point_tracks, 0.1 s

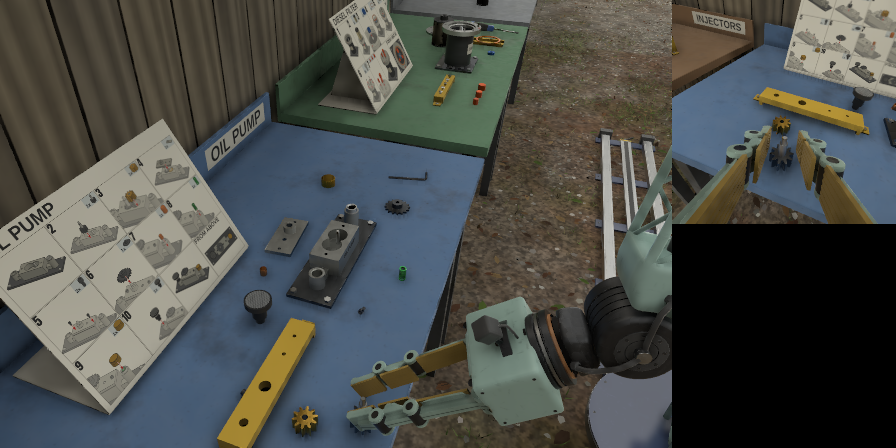R 46 241 729, -83 38 42, 12 -60 79, 40. Camera 700, -1 -80 -60
0: (449.1, 376.6, 0.679)
1: (367.2, 418.9, 0.706)
2: (370.3, 381.3, 0.753)

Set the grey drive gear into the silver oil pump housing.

0: (446.3, 379.0, 0.684)
1: (365.1, 421.3, 0.710)
2: (368.3, 383.8, 0.757)
